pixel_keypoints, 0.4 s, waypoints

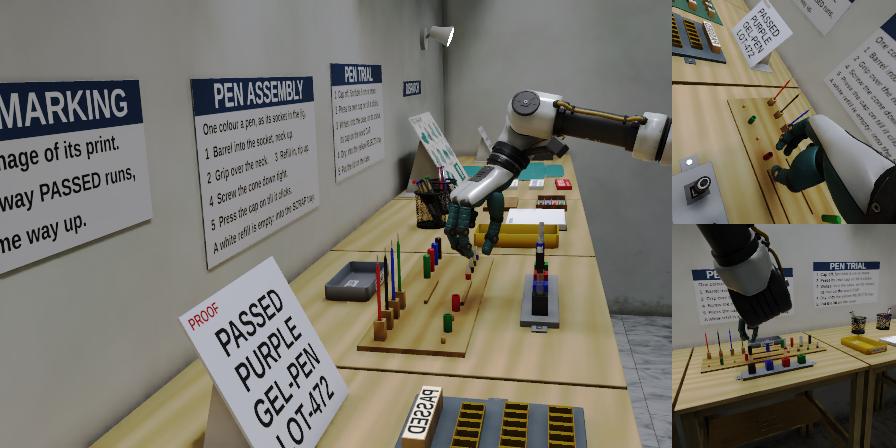R 233 40 1159, 0 99 16, -93 6 -35, 22, tips 15 28 124, 24 66 126, 6 65 125, -10 40 66, -22 39 59. Base. Camera 394, -5 -98 -20

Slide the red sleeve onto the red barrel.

R621468501631574502605577505t500500500i500500500m500500500r500500500l500500500 B500501500
